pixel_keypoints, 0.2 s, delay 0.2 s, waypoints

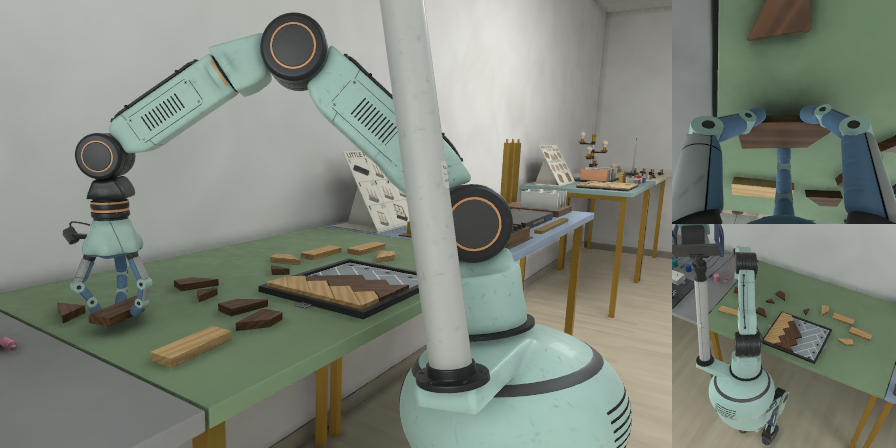R -370 137 908, 1 99 16, 76 -11 64, 50, tips 0 -32 145, 27 14 145, -32 18 147. Base. Camera 1130, 2 -99 -17

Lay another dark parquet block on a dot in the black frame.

R351490584345592581361580585t500504499i493497498m512493497 B500500500
